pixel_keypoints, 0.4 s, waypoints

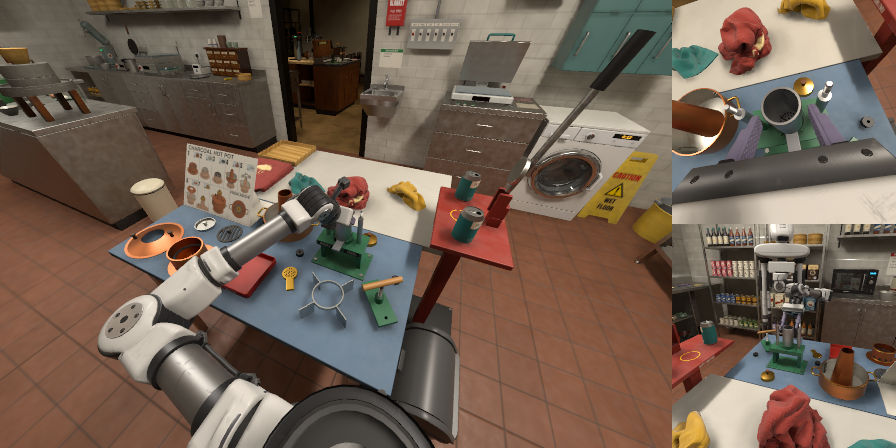R 18 -19 709, 29 11 95, 91 27 -31, 65. Base. Head 7 41. Camera 675, 0 -76 -66

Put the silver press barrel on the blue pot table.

R498484560 B500500500
